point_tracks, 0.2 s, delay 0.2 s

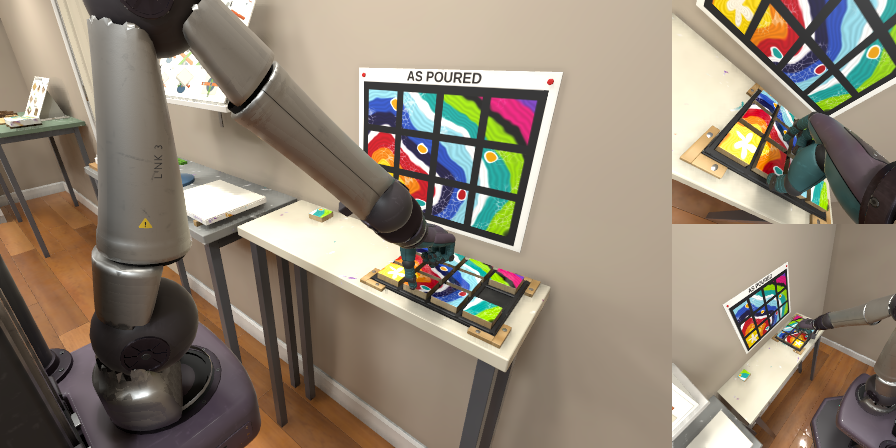R 167 92 686, 17 85 50, 65 -48 59, 37, tips 15 11 124, 15 82 125, 6 44 74, -10 40 66, -21 39 59. Base. Camera 437, -2 -89 -45
0: (418.9, 217.2, 0.626)
1: (414.3, 279.3, 0.669)
2: (429.6, 262.6, 0.703)
3: (0.015, 0.011, 0.124)
4: (0.015, 0.082, 0.125)
5: (0.006, 0.044, 0.074)
6: (-0.010, 0.040, 0.066)
7: (-0.021, 0.039, 0.059)
base: (0.000, 0.000, 0.000)

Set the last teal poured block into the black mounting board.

0: (405.4, 201.3, 0.648)
1: (403.4, 262.9, 0.689)
2: (412.6, 246.1, 0.731)
